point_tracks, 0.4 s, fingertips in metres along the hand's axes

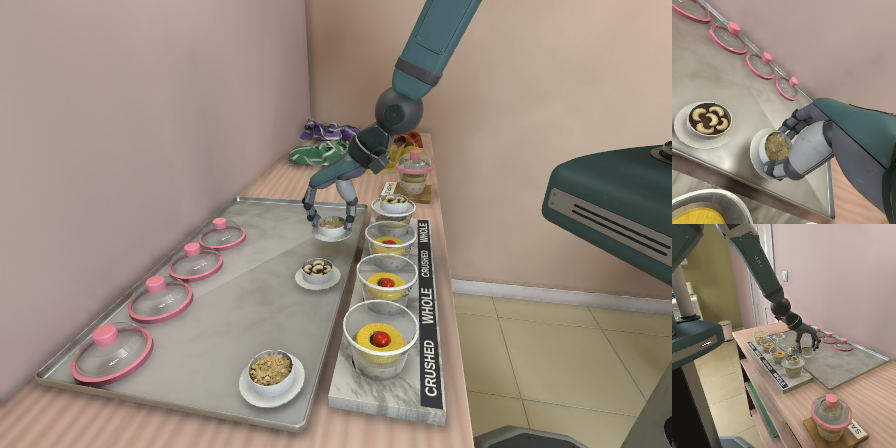R -9 -5 680, 2 89 46, -94 -14 31, 47, tips 15 15 124, 22 77 126, 4 78 125. Base. Camera 375, -2 -89 -46
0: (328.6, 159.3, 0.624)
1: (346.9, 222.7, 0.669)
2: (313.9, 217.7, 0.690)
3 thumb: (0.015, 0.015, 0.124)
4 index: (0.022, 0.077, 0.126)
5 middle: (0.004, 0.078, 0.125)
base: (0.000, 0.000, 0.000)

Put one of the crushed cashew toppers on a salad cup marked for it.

0: (330.0, 150.7, 0.615)
1: (345.0, 215.0, 0.663)
2: (318.7, 211.2, 0.679)
3 thumb: (0.015, 0.025, 0.123)
4 index: (0.021, 0.070, 0.125)
5 middle: (0.004, 0.073, 0.124)
